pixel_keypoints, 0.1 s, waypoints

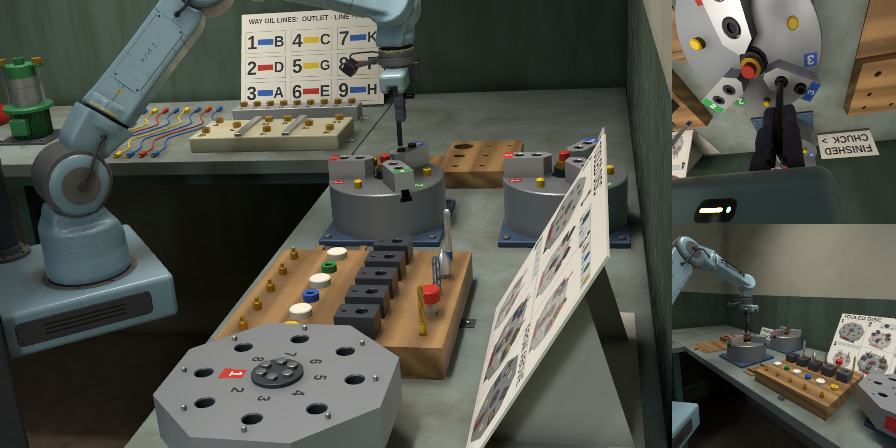R 118 -201 1745, 10 94 34, 20 -35 91, 7. Base. Camera 622, -9 -93 -35

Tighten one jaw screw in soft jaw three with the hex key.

R556234500564334503558332498 B500500500
